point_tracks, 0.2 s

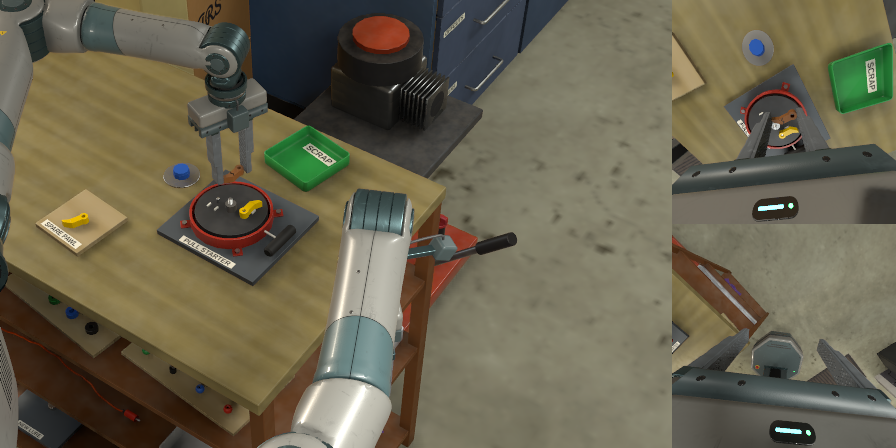R 45 180 1398, -1 70 71, 12 71 -70, 128. L -185 -96 1898, -2 71 71, 83 -38 41, 46. Base. Camera 1382, 1 -70 -71
0: (372.7, 300.6, 1.313)
1: (361.0, 317.1, 1.450)
2: (377.7, 407.2, 1.346)
10: (227.4, 116.4, 1.813)
11: (246.8, 162.1, 1.912)
12: (214.6, 175.6, 1.885)
base: (0.000, 0.000, 0.000)

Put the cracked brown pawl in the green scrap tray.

0: (373.1, 300.8, 1.313)
1: (361.2, 317.3, 1.450)
2: (377.9, 407.4, 1.346)
10: (258.2, 100.9, 1.848)
11: (274.3, 147.6, 1.944)
12: (247.1, 158.1, 1.923)
